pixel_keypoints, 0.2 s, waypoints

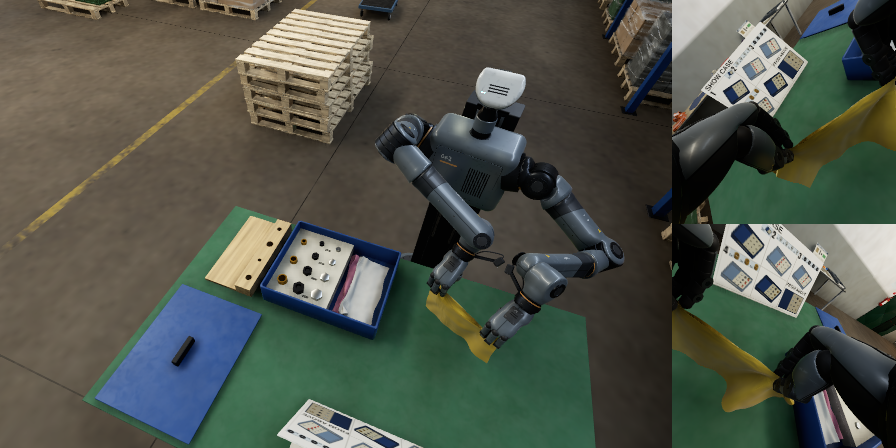R 323 207 1108, -4 65 76, -78 45 -43, 0, tips 16 33 124, 24 48 124, 6 48 124, -13 47 121. L 433 311 1022, -3 66 75, 78 -46 43, 0, tips 17 -41 123, 24 -57 124, 6 -53 125, -13 -49 121. Base. Camera 1985, 3 -65 -76

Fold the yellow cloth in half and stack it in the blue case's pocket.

R611564497603594498597601495t502510497i500495498m500499499r499500500 L662633492648660492643666493t500492497i500502499m500504498r500500500 B500500500
